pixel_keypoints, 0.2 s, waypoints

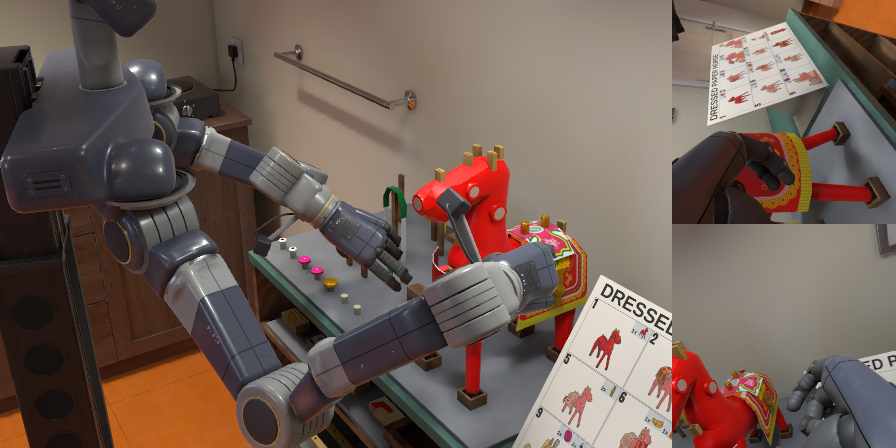R 203 54 1003, -14 9 99, 95 -26 15, 20, tips 17 23 106, 17 72 107, 6 44 74, -10 40 66, -21 39 60. L 80 81 1286, 54 53 65, -59 -31 74, 43, tips 15 -21 124, 24 -76 126, 6 -80 125, -10 -40 66, -21 -39 60. Base. Camera 832, -4 -90 -44

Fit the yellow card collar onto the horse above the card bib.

R696557500644570500676555500t500500500i500501500m500500500r500500500l500500500 L508492532529553523548567535t500491500i500513500m500512500r500500500l500500500 B500500500
